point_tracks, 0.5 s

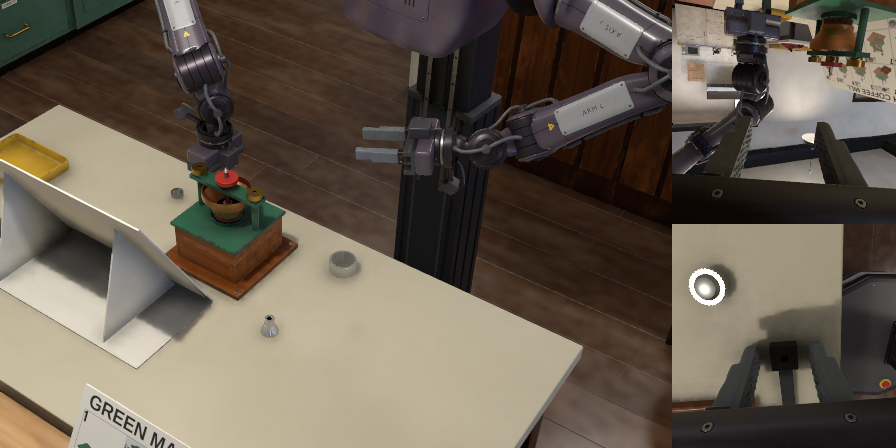R -234 -65 1942, -5 77 64, 56 -51 65, 42. L 52 -139 1706, -97 -6 22, -21 61 -76, 53. Base. Camera 1200, 3 -77 -63
0: (214.0, 139.7, 1.865)
1: (205.6, 197.4, 1.922)
2: (225.8, 182.1, 1.962)
10: (434.7, 145.5, 1.679)
11: (361.4, 154.3, 1.678)
12: (369.2, 131.1, 1.733)
base: (0.000, 0.000, 0.000)

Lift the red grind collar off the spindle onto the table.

0: (212.7, 114.9, 1.822)
1: (202.2, 176.7, 1.874)
2: (226.7, 157.7, 1.924)
10: (434.6, 145.4, 1.679)
11: (361.4, 154.2, 1.678)
12: (369.2, 131.0, 1.733)
